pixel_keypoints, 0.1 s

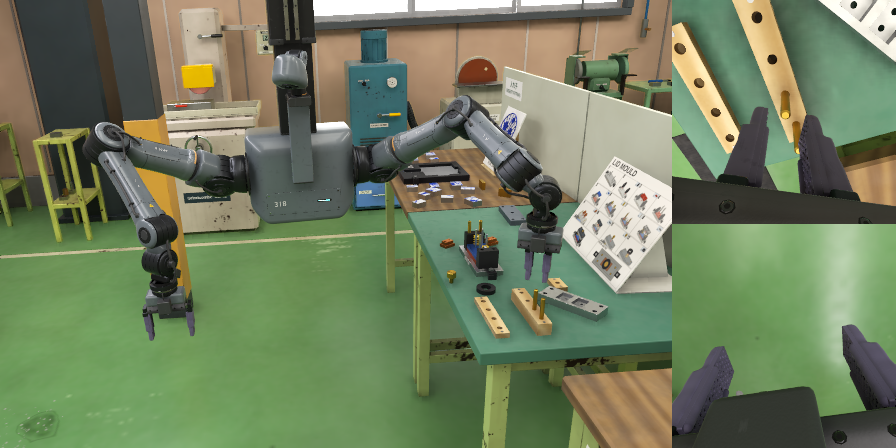R -437 288 1505, 4 93 36, -99 9 -11, 94. L 486 123 1366, 5 93 36, 89 12 -43, 28. Base. Camera 1574, -4 -93 -36

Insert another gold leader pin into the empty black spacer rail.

R330600500358656500315663501 L703507498710577498689573498 B500500500
